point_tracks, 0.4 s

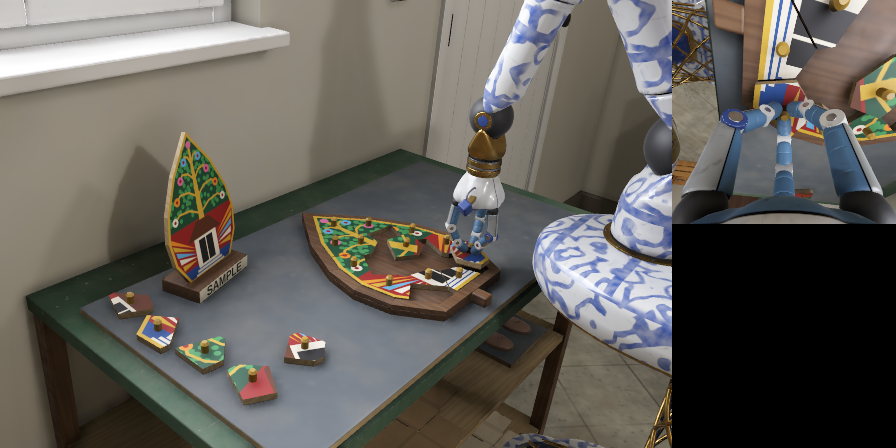R 254 40 1239, -4 89 46, -54 -40 74, 7, tips 0 -11 146, 11 6 146, -10 6 147. Base. Camera 653, 6 -89 -45
0: (479.4, 185.9, 1.184)
1: (475.2, 247.4, 1.229)
2: (465.2, 241.3, 1.249)
3: (0.000, -0.011, 0.146)
4: (0.011, 0.006, 0.146)
5: (-0.010, 0.006, 0.147)
base: (0.000, 0.000, 0.000)

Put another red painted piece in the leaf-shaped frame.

0: (479.7, 186.7, 1.186)
1: (474.0, 247.4, 1.233)
2: (466.6, 242.8, 1.248)
3: (0.000, -0.003, 0.143)
4: (0.000, 0.000, 0.141)
5: (0.001, -0.001, 0.140)
